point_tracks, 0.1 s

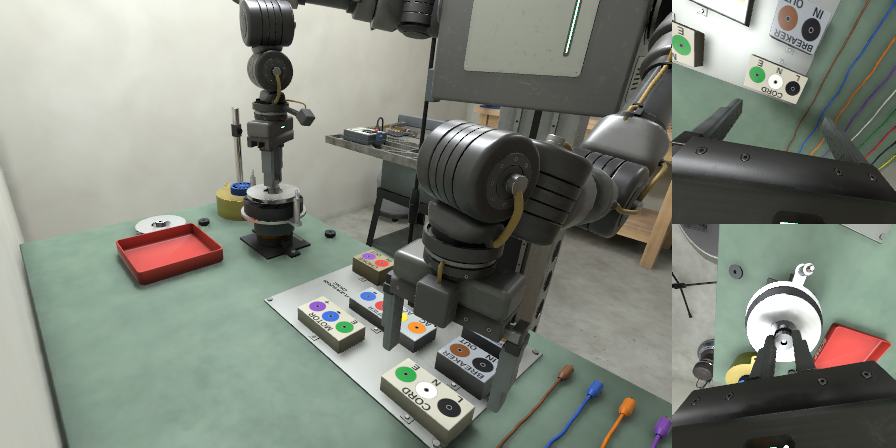R -131 -95 818, -3 92 40, -32 37 -87, 23. L 108 145 410, -3 92 40, 74 29 -60, 110. Base. Camera 1253, 3 -92 -40
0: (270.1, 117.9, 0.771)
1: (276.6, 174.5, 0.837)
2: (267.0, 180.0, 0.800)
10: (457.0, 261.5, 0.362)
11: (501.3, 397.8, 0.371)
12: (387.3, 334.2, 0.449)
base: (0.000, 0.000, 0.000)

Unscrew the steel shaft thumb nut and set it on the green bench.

0: (270.5, 118.3, 0.770)
1: (272.6, 176.1, 0.827)
2: (271.9, 179.0, 0.809)
10: (457.4, 262.1, 0.362)
11: (501.7, 398.4, 0.371)
12: (387.5, 334.7, 0.449)
